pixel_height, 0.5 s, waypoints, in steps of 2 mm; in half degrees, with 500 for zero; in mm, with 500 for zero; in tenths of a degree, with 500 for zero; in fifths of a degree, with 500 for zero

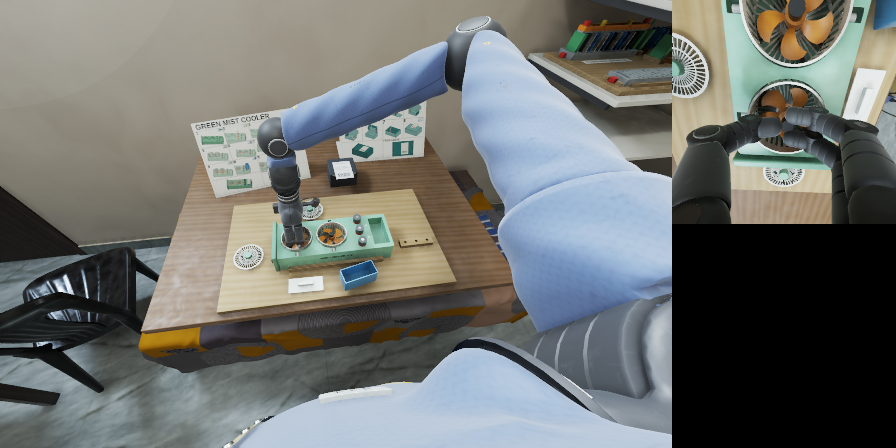R -133 681 521, 0 100 0, 13 0 -99, 1, tips 0 -13 158, 15 10 160, -15 10 160. Base. Head -18 50. Camera 1581, 0 77 64, 100 0 0

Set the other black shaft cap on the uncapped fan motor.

R296236447500500500499t500504498i500497498m500497499 B500500500 E499500
